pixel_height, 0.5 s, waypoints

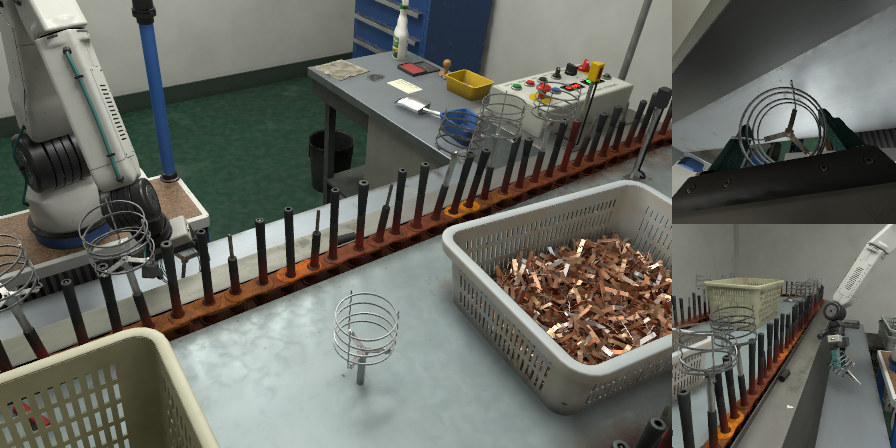R -289 768 908, 21 90 37, -92 30 -23, 91. Camera 869, 2 59 81, 100 -3 0

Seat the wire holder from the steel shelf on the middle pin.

R227200264458471482490
